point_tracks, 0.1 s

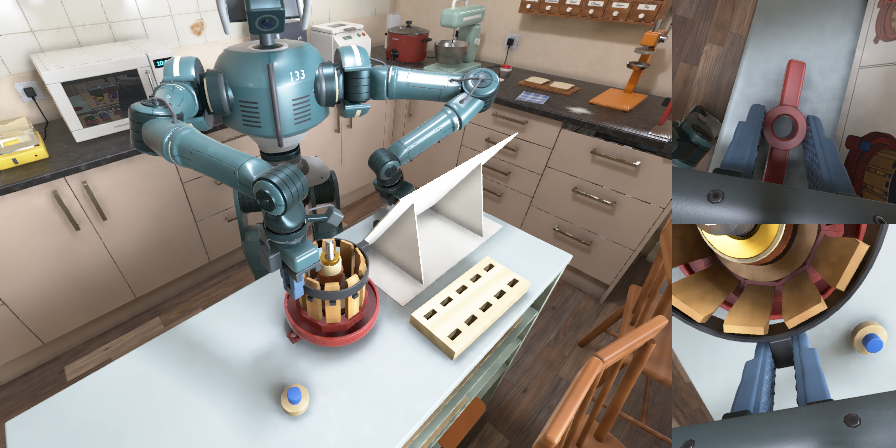R -77 114 619, 1 79 62, 64 47 -61, 15. L 197 -54 1015, 38 45 81, 69 44 -57, 31. Base. Camera 617, -2 -78 -63
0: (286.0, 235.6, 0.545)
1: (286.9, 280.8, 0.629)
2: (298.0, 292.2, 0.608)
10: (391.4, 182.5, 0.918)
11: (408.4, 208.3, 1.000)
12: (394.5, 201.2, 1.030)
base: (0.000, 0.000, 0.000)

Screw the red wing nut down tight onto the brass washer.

0: (286.3, 237.9, 0.547)
1: (289.8, 284.9, 0.627)
2: (296.0, 291.3, 0.615)
10: (391.4, 183.1, 0.919)
11: (404.1, 206.6, 1.010)
12: (398.7, 203.8, 1.022)
